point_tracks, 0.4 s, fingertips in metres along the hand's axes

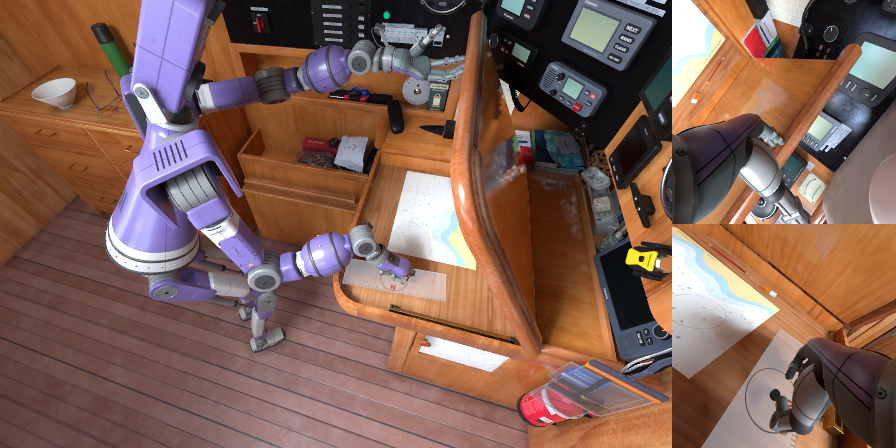R 192 171 1045, 6 62 78, 97 14 -19, 16, tips 17 25 106, 17 69 107, 6 43 74, -10 40 66. L 276 -427 780, 66 -5 -75, -71 -37 -60, 96, tips 15 12 123, 21 -100 126, 4 -106 125, -13 -107 121. Camera 958, -6 -62 -78
0: (397.8, 255.7, 0.951)
1: (388.8, 274.8, 1.048)
2: (400.0, 276.7, 1.041)
3 thumb: (0.017, 0.025, 0.106)
4 index: (0.017, 0.069, 0.107)
5 middle: (0.006, 0.043, 0.074)
6 ring: (-0.010, 0.040, 0.066)
10: (408.1, 66.7, 0.870)
11: (436.8, 28.7, 0.745)
12: (460.7, 62.2, 0.815)
13 thumb: (0.015, 0.012, 0.123)
14 index: (0.021, -0.100, 0.126)
15 middle: (0.004, -0.106, 0.125)
16 ring: (-0.013, -0.107, 0.121)

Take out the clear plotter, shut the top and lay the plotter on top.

0: (396.0, 258.1, 0.968)
1: (387.3, 276.7, 1.065)
2: (398.2, 278.6, 1.058)
3 thumb: (0.018, 0.025, 0.106)
5 middle: (0.006, 0.044, 0.074)
10: (408.9, 66.4, 0.867)
11: (436.7, 28.0, 0.741)
12: (461.6, 61.2, 0.809)
14 index: (0.022, -0.094, 0.127)
16 ring: (-0.013, -0.107, 0.122)
